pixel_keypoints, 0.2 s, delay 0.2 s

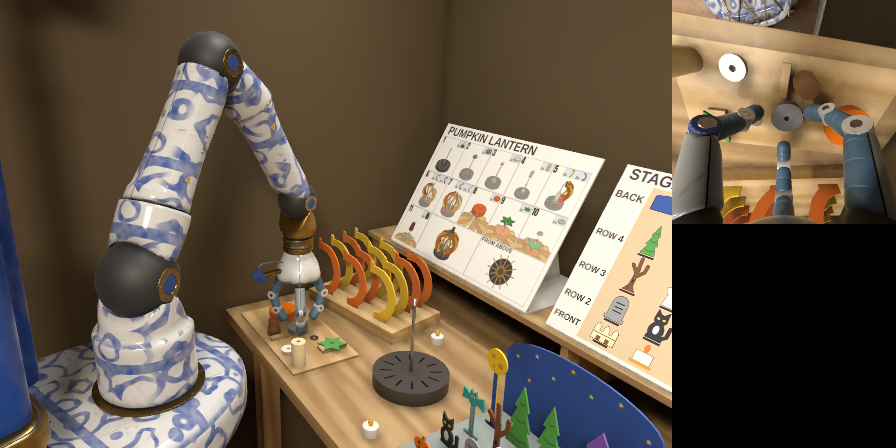R -76 192 1210, -1 95 32, -12 -32 94, 52, tips 0 -34 146, 30 17 146, -30 17 146. Base. Camera 616, 1 -95 -33

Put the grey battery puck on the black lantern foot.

R460562504462656502460629507t500500500i500500500m500500500 B500500500
